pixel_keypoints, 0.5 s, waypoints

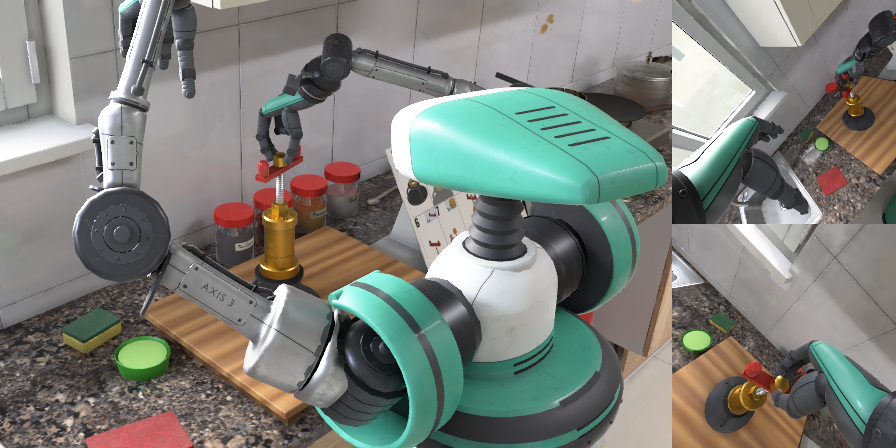R -100 -124 1507, -3 89 46, -84 -27 48, 19, tips 14 29 124, 24 62 125, 6 63 125, -10 40 63, -21 39 57. L -206 -189 1064, -3 88 48, 48 43 -77, 96, tips 15 12 123, 21 -106 124, 4 -106 125, -13 -107 122, -28 -104 102. Base. Camera 972, 4 -88 -47

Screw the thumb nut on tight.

R443299499443398499442390500t501508498i499496499m500495499r500500497l500500496 L331138500 B500500500
